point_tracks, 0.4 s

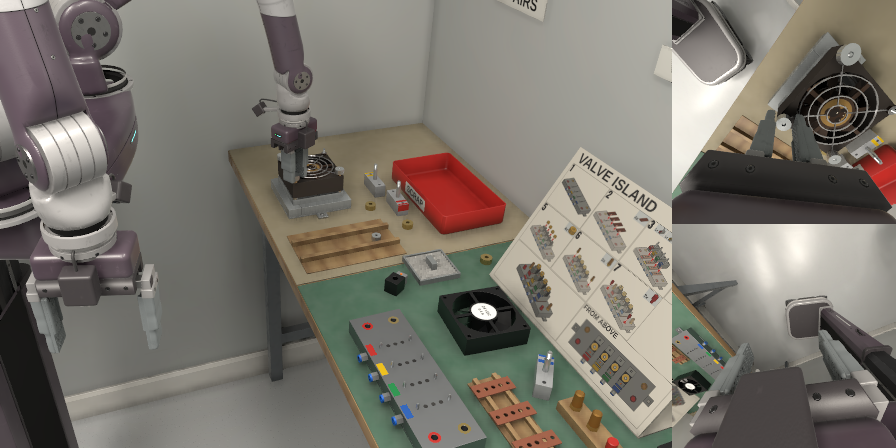R -252 121 718, -2 84 55, -100 2 -7, 94. L -90 -111 1441, -2 84 54, 65 -40 64, 26. Base. Camera 799, 2 -84 -55
0: (83.4, 243.8, 0.652)
1: (157.3, 331.9, 0.722)
2: (50.9, 335.7, 0.714)
10: (293.2, 121.9, 1.375)
11: (301.2, 168.6, 1.455)
12: (286.8, 176.0, 1.426)
base: (0.000, 0.000, 0.000)

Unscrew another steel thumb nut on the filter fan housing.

0: (83.6, 243.9, 0.652)
1: (157.4, 332.0, 0.722)
2: (51.0, 335.8, 0.714)
10: (293.3, 122.0, 1.375)
11: (304.3, 172.9, 1.439)
12: (283.5, 171.6, 1.442)
